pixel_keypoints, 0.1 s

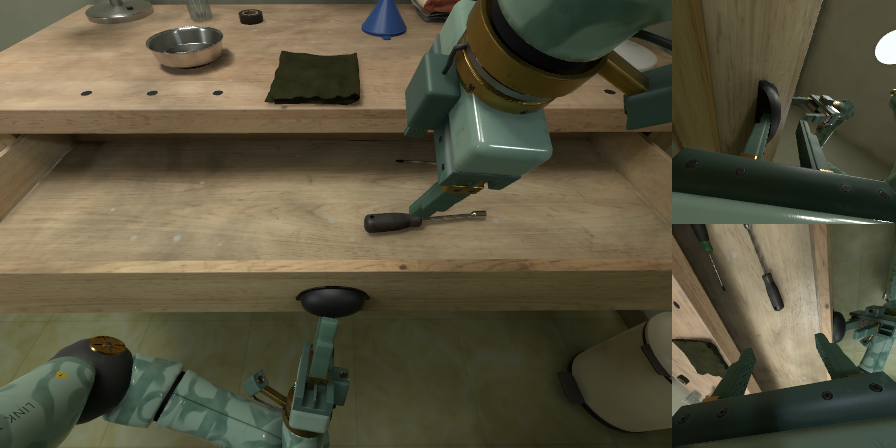R 83 -57 288, -14 28 95, -1 96 -28, 77. L -9 124 385, 21 -96 -20, 0 20 -98, 33. Base. Head 0 50. Camera 1140, 0 -64 -77

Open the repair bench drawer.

R667270497 L474765487491666490492636481
